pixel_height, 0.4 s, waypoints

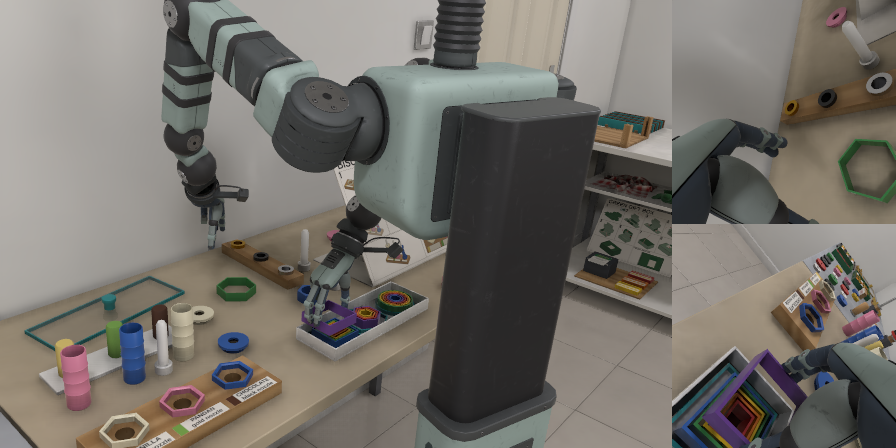R 22 616 1079, 1 100 -2, -68 -1 -73, 70, tips 13 0 105, 20 83 106, 5 82 105, -9 36 47. L -220 535 1228, 1 100 0, 1 0 -100, 81, tips 12 9 104, 20 -87 105, 5 -88 105, -8 -34 55. Base. Camera 681, 2 38 93, 100 -5 0

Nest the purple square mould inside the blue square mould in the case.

R336314055503500501485t500513501i500495501m500493501r500500500 L214234146500500500500t500500500i500498500m500500500r500500500 B500500500
